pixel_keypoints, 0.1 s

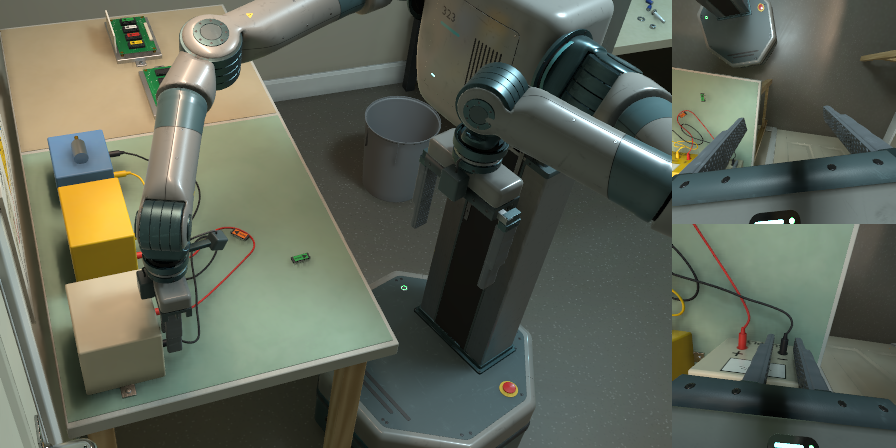R -275 186 1396, -9 71 70, 35 68 -64, 32. L 165 33 1178, -9 71 70, 61 59 -52, 128. Base. Camera 1990, 9 -71 -70

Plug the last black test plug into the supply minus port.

R351554504350608504355643504 L631440500651583500580488500
